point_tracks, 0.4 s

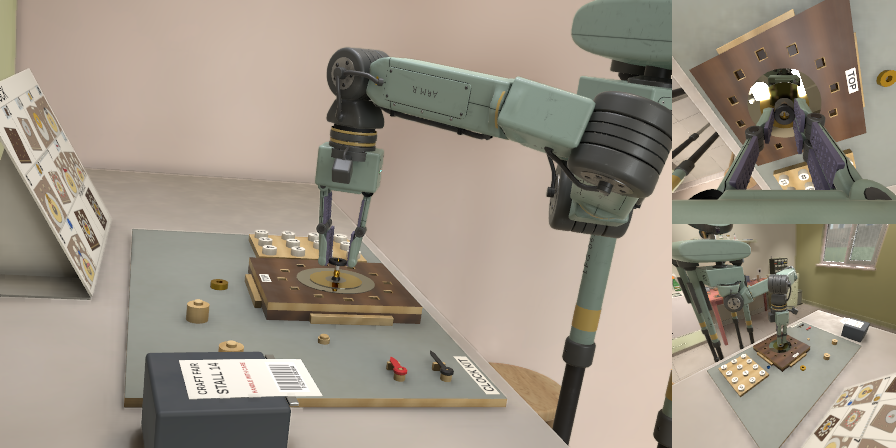R 5 38 1137, -11 96 24, -98 -15 14, 25. Base. Camera 383, 11 -97 -24
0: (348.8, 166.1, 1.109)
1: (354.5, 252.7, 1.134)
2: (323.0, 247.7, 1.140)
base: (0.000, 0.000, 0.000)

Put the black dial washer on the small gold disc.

0: (346.9, 181.9, 1.114)
1: (343.9, 266.4, 1.141)
2: (329.7, 264.1, 1.144)
